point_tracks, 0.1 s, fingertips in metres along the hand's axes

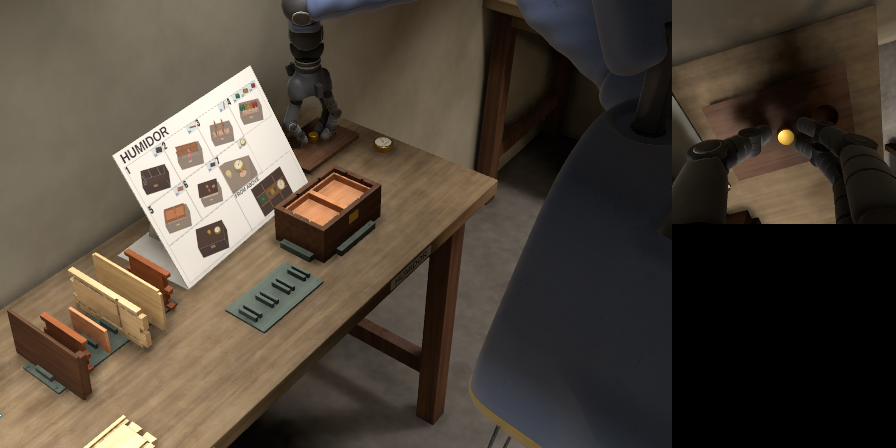R -56 -215 2107, 3 78 63, 84 -37 41, 31, tips 0 -28 177, 15 26 178, -15 26 178. Base. Camera 1175, 0 -79 -62
0: (309.1, 89.3, 2.032)
1: (302.7, 136.6, 2.097)
2: (320.7, 129.7, 2.117)
3 thumb: (0.000, -0.028, 0.177)
4 index: (0.015, 0.026, 0.178)
5 middle: (-0.015, 0.026, 0.178)
base: (0.000, 0.000, 0.000)

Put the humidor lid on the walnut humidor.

0: (309.1, 89.4, 2.032)
1: (303.1, 136.5, 2.097)
2: (320.2, 129.9, 2.117)
3 thumb: (0.000, -0.025, 0.177)
4 index: (0.015, 0.023, 0.178)
5 middle: (-0.015, 0.023, 0.178)
